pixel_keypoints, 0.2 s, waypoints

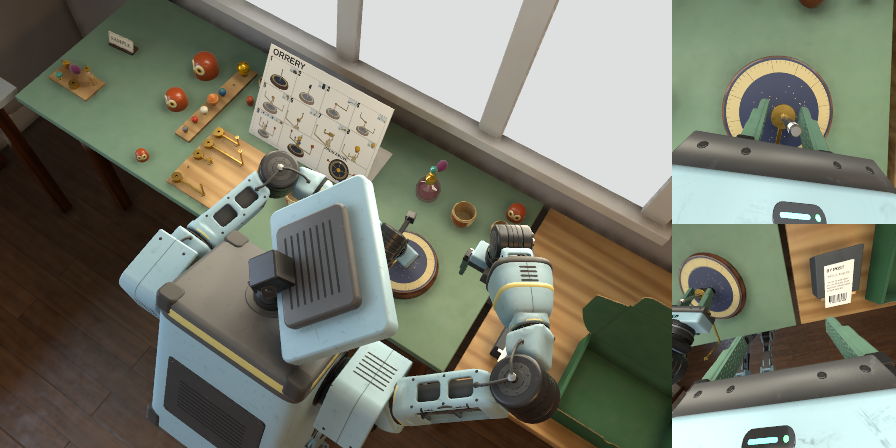R 346 136 1448, -3 48 88, 83 50 -25, 110. L 190 75 1721, 32 16 93, 67 66 -34, 41. Base. Camera 1635, 2 -47 -88

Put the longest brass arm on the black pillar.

R661553500 L558531500577553499559527500 B500500500
